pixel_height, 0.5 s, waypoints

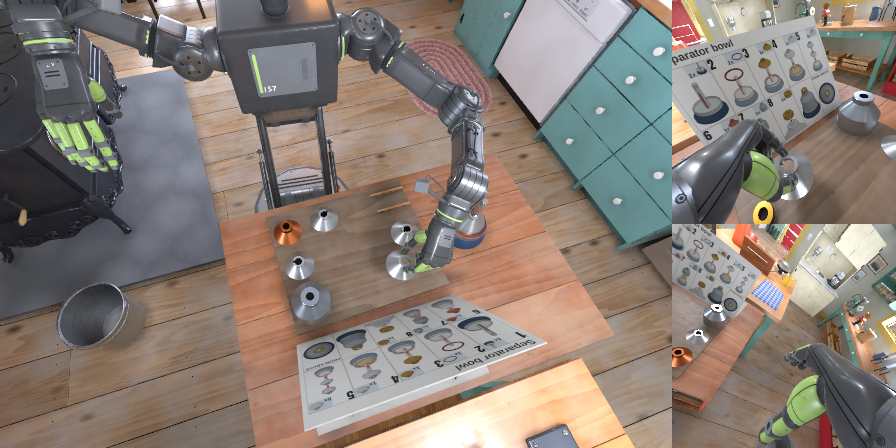R -389 444 388, 0 100 0, 19 0 -98, 96, tips 15 -12 123, 21 106 124, 4 106 125, -13 107 122, -28 104 102. L 178 714 258, -45 89 -1, 0 1 100, 16, tips 15 -24 124, 15 -66 125, 7 -44 66, -10 -42 59, -21 -40 53. Base. Camera 827, 1 90 44, 100 -1 0

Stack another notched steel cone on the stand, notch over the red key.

R112136383 L429239148500430502485t501489498i502512497m500499498r499499497l500499498 B500500500
